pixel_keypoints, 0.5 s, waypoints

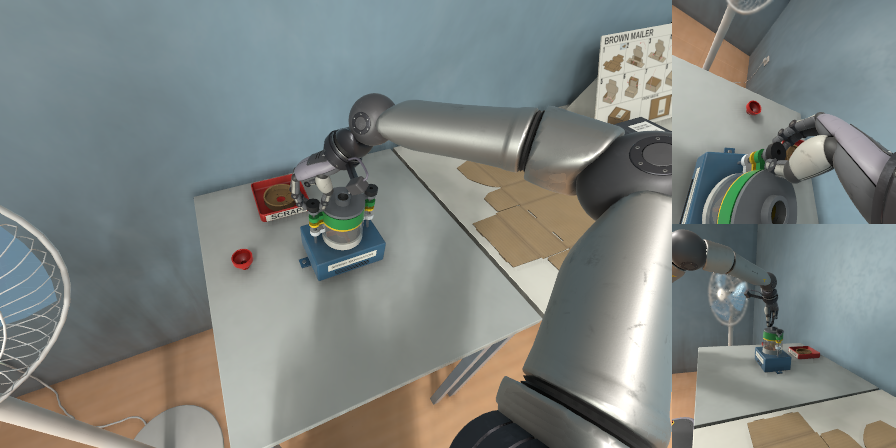R -42 -37 585, 1 67 74, -96 -19 18, 19, tips 12 23 104, 21 54 105, 6 55 106, -8 34 48. Base. Head -22 48. Camera 581, 0 -67 -74

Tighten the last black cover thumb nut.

R472387500478474493474462507t502519493i497489497m499489496r500500499 B500500500 E501500
